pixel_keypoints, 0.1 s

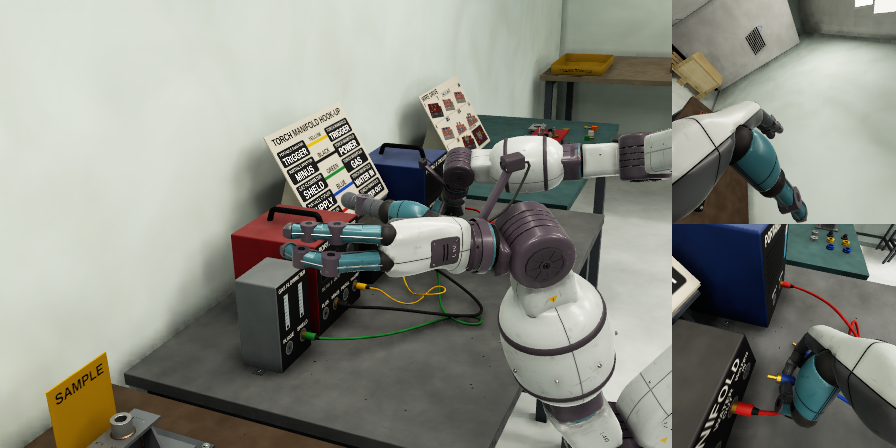R 268 41 2193, -42 87 24, 51 1 86, 2, tips 23 41 133, 27 71 135, 9 56 78. L -11 -5 941, -89 -22 40, 45 -32 83, 119, tips 21 14 152, 30 -130 154, 6 -130 154. Base. Camera 881, -4 -93 -36

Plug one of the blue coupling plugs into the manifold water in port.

R615464500594520502596520498t502507497i501493496m500500500 L584526500t500500500i500500500m500500500 B500500500
